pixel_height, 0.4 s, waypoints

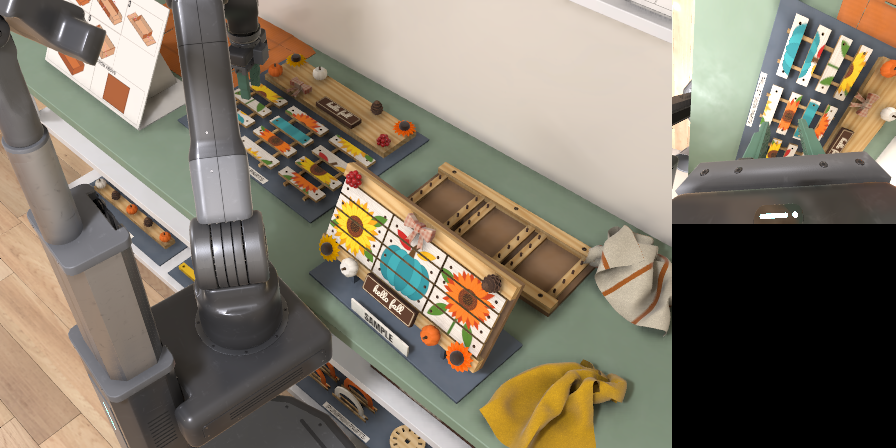R -208 1057 1400, 0 100 0, 35 0 94, 40. Base. Camera 1229, -1 73 68, 100 2 0

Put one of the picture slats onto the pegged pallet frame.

R216104074500551500500
